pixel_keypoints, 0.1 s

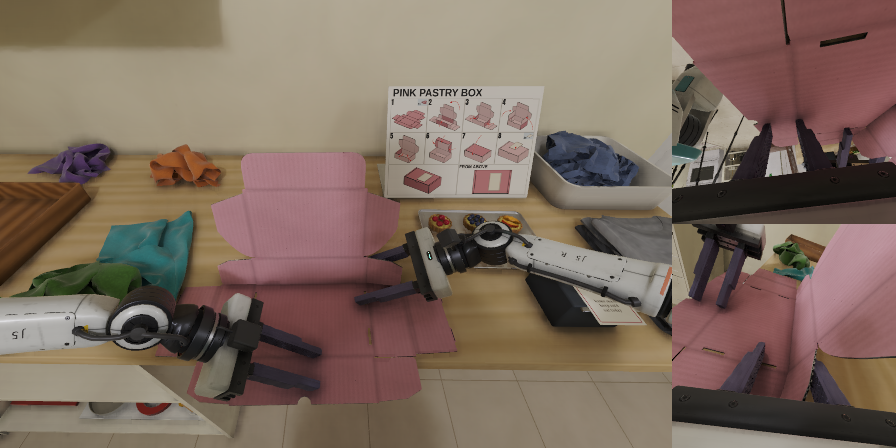R 50 123 573, -87 35 35, -6 -78 62, 61. L -41 238 457, 75 48 45, 1 -70 72, 39. Base. Camera 506, 0 -73 -69

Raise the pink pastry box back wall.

R577569508525626504519569508 L411684511475689510472745510 B500500500
